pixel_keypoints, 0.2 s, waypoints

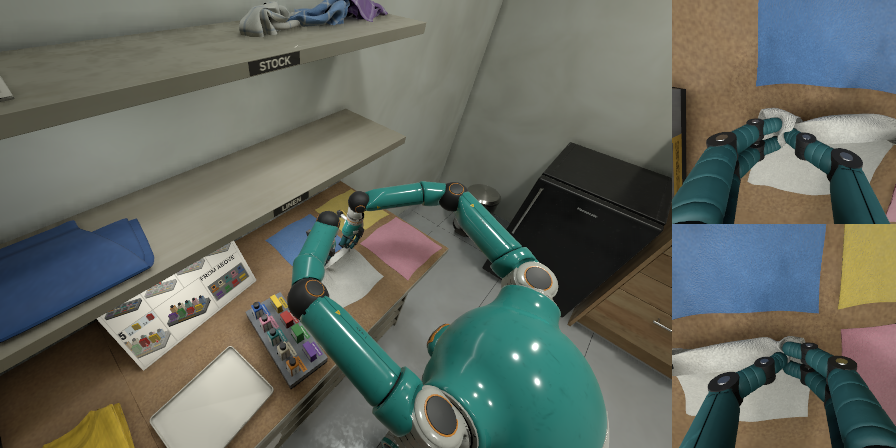R 48 81 1160, -12 65 75, 71 -47 52, 0, tips 0 -5 142, 12 7 145, -12 6 144. L -51 149 1083, -11 65 75, 71 -47 52, 0, tips 0 8 143, 12 -10 145, -12 -9 144. Base. Camera 949, 5 -71 -70

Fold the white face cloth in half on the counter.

R517501497t500516490i500484492m500486494 L488530498487559498483563498t500486493i500512495m500511495 B500500500
